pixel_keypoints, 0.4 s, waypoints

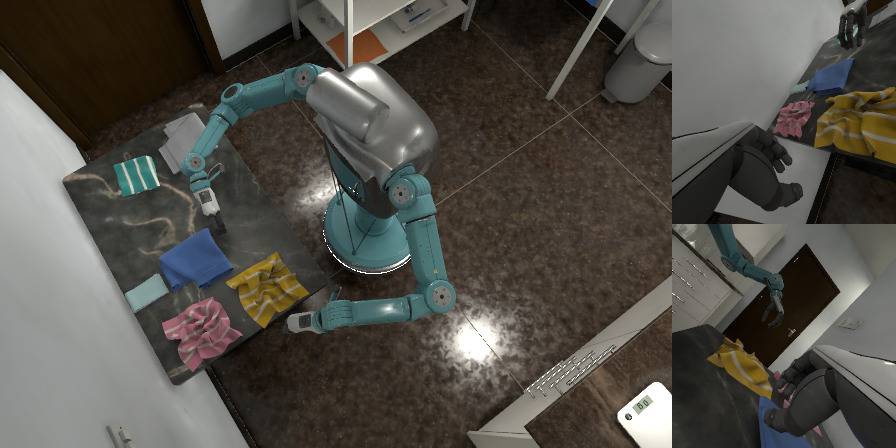R -383 8 1684, 21 75 63, 29 57 -77, 30, tips 15 24 124, 21 69 126, 4 69 126. L -105 307 1504, -5 38 92, 99 -7 9, 26, tips 15 -26 124, 21 -68 125, 4 -68 125. Base. Camera 2409, -3 -37 -93

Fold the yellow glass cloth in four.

R372460500385497498386507503t500500500i500500500m500500500 L464639500470650500457652500t500500500i500500500m500500499 B484573500
